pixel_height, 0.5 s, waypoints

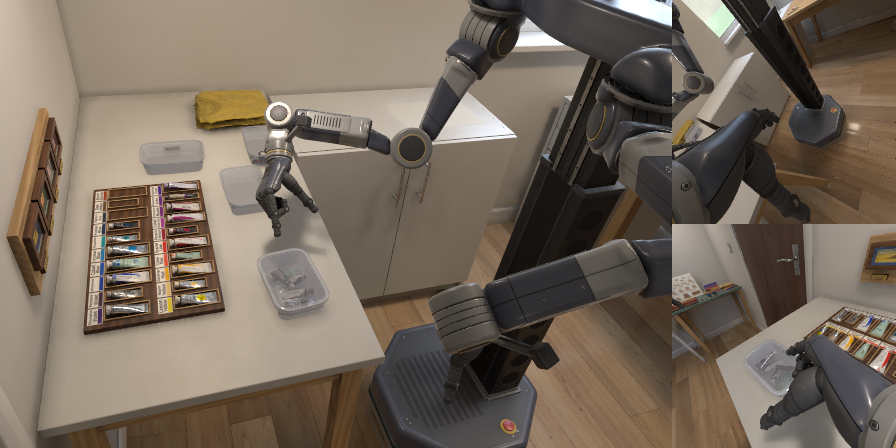R -26 688 861, 56 69 -46, -64 0 -77, 70, tips 15 -12 123, 15 104 124, 6 43 74, -10 40 66, -21 39 59. L 255 652 489, 2 100 -1, -43 0 -90, 96, tips 15 26 115, 21 -118 116, 4 -120 116, -12 -122 112, -28 -115 94. Base. Camera 804, 6 63 78, 100 -9 0

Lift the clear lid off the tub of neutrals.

R273223089473550479499t500500500i500502500m500500500r500500500l500500499 L420329153499582499500t500501500i500498498m500499500r500500500l499497497 B500500500
